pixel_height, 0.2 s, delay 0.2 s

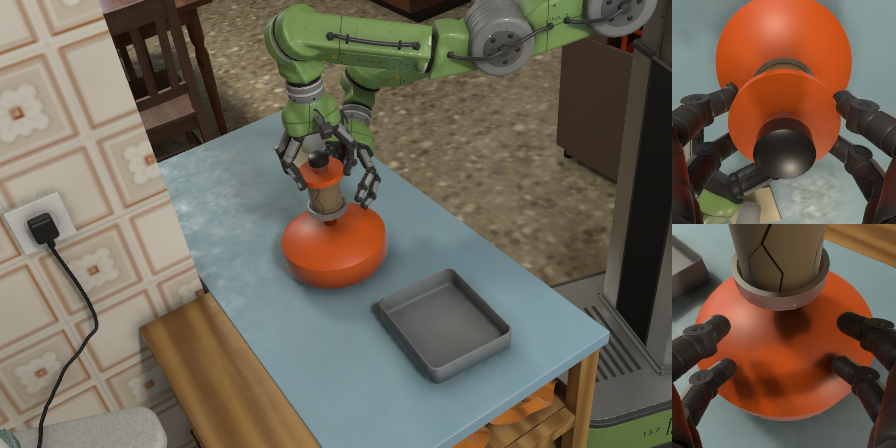R -109 799 1074, -27 54 -79, -94 1 33, 75, tips 18 -45 147, 18 45 147, -18 45 147, -18 -46 146. L -127 697 1018, 0 100 0, -94 0 -34, 65, tips 19 41 146, 18 -40 147, -18 -41 146, -18 41 147. Base. Camera 900, -9 62 78, 99 14 0

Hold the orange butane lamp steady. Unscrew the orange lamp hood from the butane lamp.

R339198097500501501501t500499500i500501500m500500500r500503501 L320169203500394500485t500489498i500515497m500515497r500483497 B500500500
